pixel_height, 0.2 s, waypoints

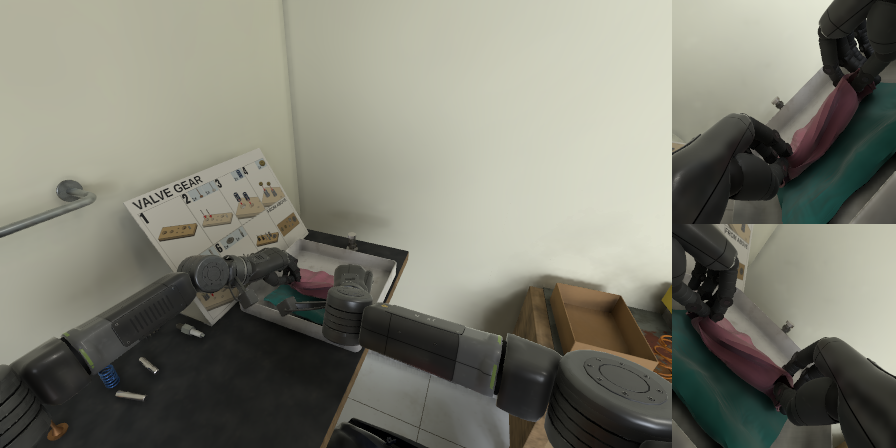R 13 471 521, 6 90 44, 7 -44 89, 0, tips 20 54 119, 21 66 126, 5 38 121, -12 49 122, -28 52 109. L -121 474 578, 27 89 36, -63 45 -63, 0, tips 15 -58 116, 24 -61 126, 3 -62 124, -13 -55 122, -28 -58 109. Base. Head 9 20. Camera 503, -1 48 88, 100 2 0

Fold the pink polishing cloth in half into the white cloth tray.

R345296033500500500500t501526481i499475490m501496497l500500500 L289282029500500500500t506479485i495527488m502510496r500500500l500500500 B500500500
